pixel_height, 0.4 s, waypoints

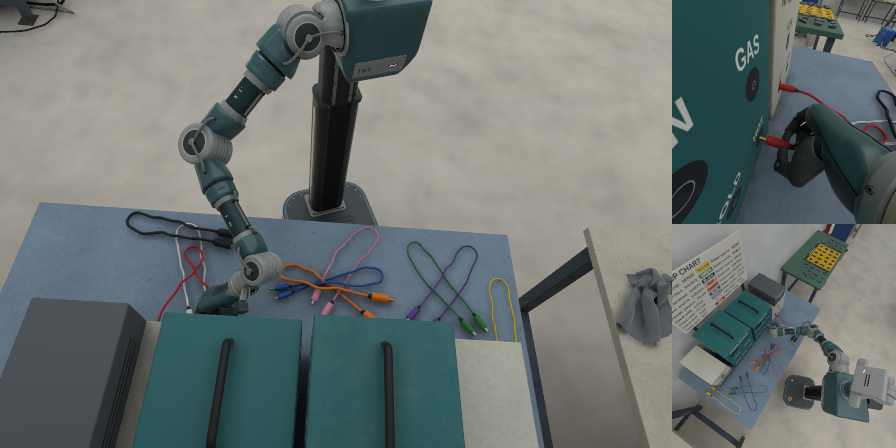R -210 1066 290, -6 88 -48, -99 1 13, 3, tips 17 33 107, 19 57 109, 6 45 63, -10 44 55, -22 42 51. Base. Camera 1108, 7 87 49, 100 -8 0

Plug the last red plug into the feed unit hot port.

R213329045500500500497t504520488i505481486m500500501r500500500l500500500 B500500500
